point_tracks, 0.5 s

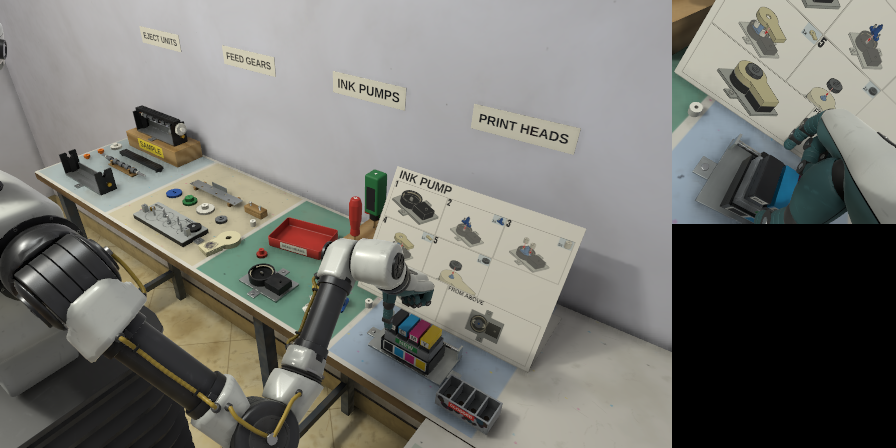R 130 174 1006, 2 83 55, 64 -44 63, 48, tips 15 4 125, 15 89 125, 7 44 74, -10 41 65, -21 39 58. Base. Camera 803, -2 -83 -55
0: (403.3, 263.1, 0.939)
1: (390.5, 320.0, 0.985)
2: (409.5, 301.4, 1.027)
3: (0.015, 0.004, 0.125)
4: (0.015, 0.089, 0.125)
5: (0.007, 0.044, 0.074)
6: (-0.010, 0.041, 0.065)
7: (-0.021, 0.039, 0.058)
base: (0.000, 0.000, 0.000)

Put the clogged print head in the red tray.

0: (443.1, 256.8, 0.861)
1: (427.1, 318.9, 0.907)
2: (446.0, 298.9, 0.949)
5: (0.007, 0.043, 0.074)
6: (-0.010, 0.041, 0.066)
7: (-0.022, 0.039, 0.059)
